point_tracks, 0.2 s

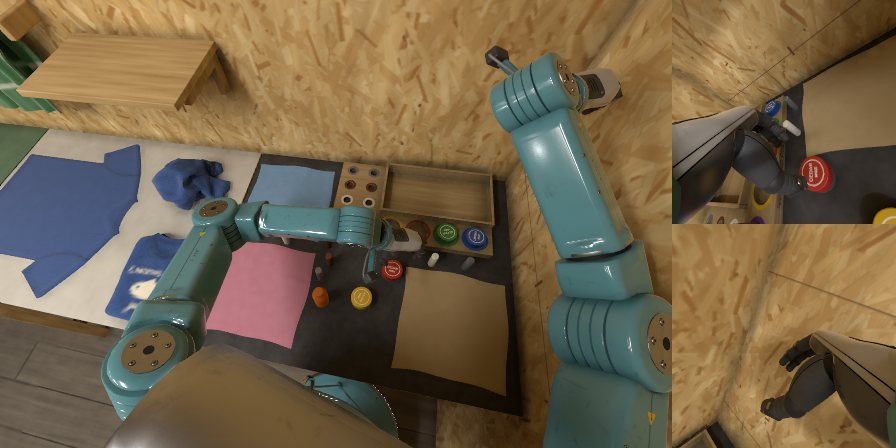R 374 -186 505, 31 4 95, 91 -32 -28, 58, tips 15 10 124, 21 83 126, 4 83 126. L 155 82 732, 7 47 88, -96 28 -8, 58, tips 15 -10 124, 21 -83 126, 4 -84 125. Base. Camera 781, -6 -47 -88
0: (597.4, 74.7, 0.391)
1: (534.9, 120.8, 0.516)
2: (586.9, 101.2, 0.495)
3: (0.015, 0.010, 0.124)
4: (0.021, 0.083, 0.126)
5: (0.004, 0.083, 0.126)
10: (406.0, 235.0, 0.627)
11: (383.8, 261.5, 0.729)
12: (414.5, 252.2, 0.735)
13: (0.015, -0.010, 0.124)
14: (0.021, -0.083, 0.126)
15: (0.004, -0.084, 0.125)
base: (0.000, 0.000, 0.000)

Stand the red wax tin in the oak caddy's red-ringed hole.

0: (597.5, 74.7, 0.391)
1: (534.9, 120.8, 0.516)
2: (587.2, 101.1, 0.494)
10: (400.0, 241.3, 0.637)
11: (378.5, 266.9, 0.739)
12: (408.8, 257.5, 0.746)
